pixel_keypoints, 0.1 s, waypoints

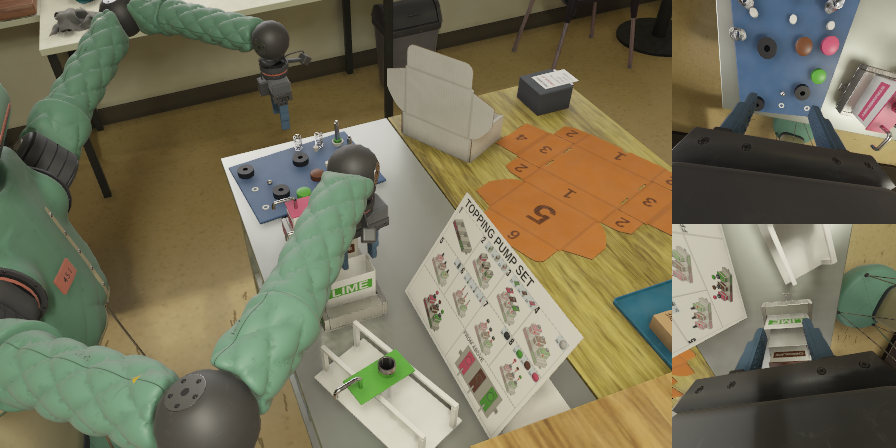R 42 62 1201, 6 73 68, -89 36 -30, 50. L -140 -274 1609, 6 74 67, 33 62 -71, 72. Camera 1082, -6 -73 -68

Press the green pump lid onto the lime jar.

R536547441555605446521627445 L439276500449352500440325500
